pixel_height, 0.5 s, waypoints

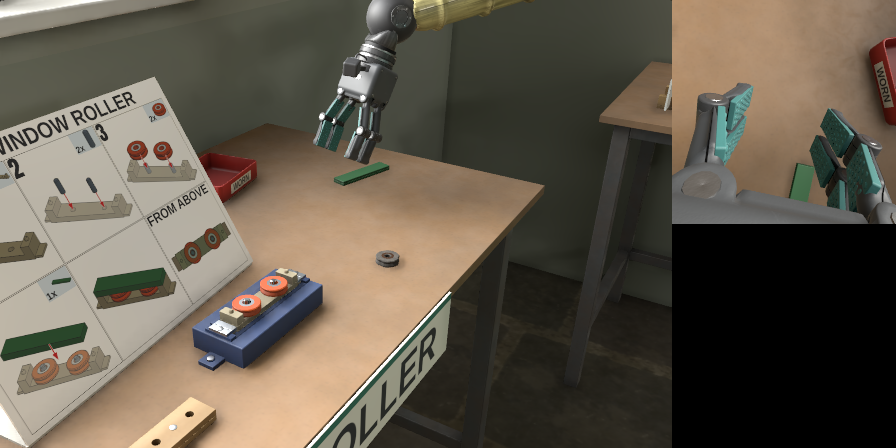R 15 420 1123, -35 88 -31, -66 0 75, 69. Camera 523, 0 45 89, 100 -1 0

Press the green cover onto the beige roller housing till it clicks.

R357140076500498500500
